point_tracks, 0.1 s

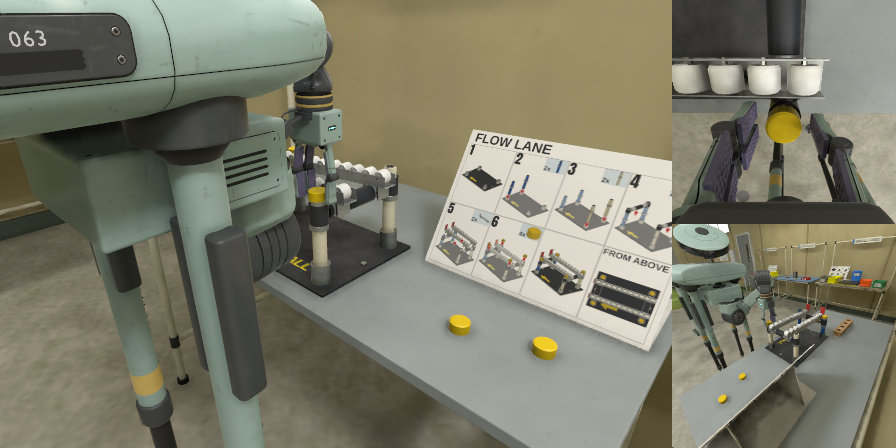R -33 -62 815, 2 91 42, 70 28 -66, 56. Base. Camera 485, -2 -91 -42
0: (314.1, 123.8, 0.765)
1: (303.4, 184.5, 0.840)
2: (331.1, 194.2, 0.790)
base: (0.000, 0.000, 0.000)

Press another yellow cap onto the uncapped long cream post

0: (314.1, 123.8, 0.764)
1: (303.3, 184.6, 0.839)
2: (331.0, 194.3, 0.790)
